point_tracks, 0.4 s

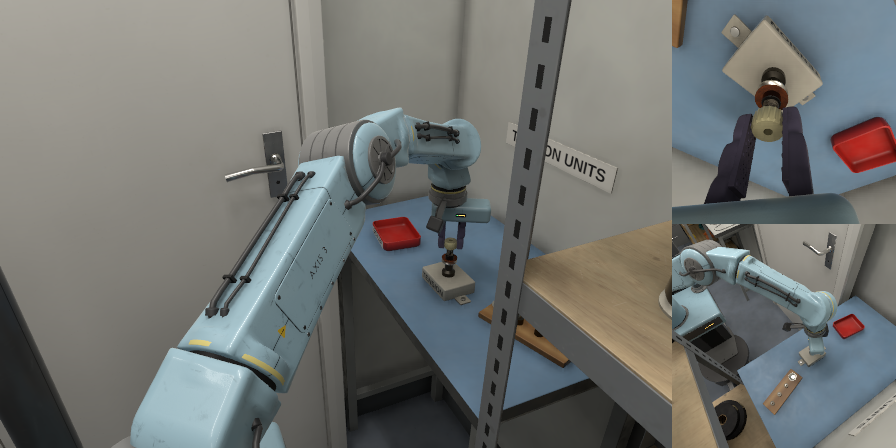R 211 33 956, 5 88 48, -98 -5 19, 23. Camera 609, -5 -87 -49
0: (447.5, 183.7, 0.899)
1: (455.0, 240.9, 0.952)
2: (432.6, 239.6, 0.961)

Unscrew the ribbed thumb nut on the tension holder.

0: (450.7, 185.5, 0.889)
1: (449.7, 240.5, 0.953)
2: (443.0, 244.3, 0.941)
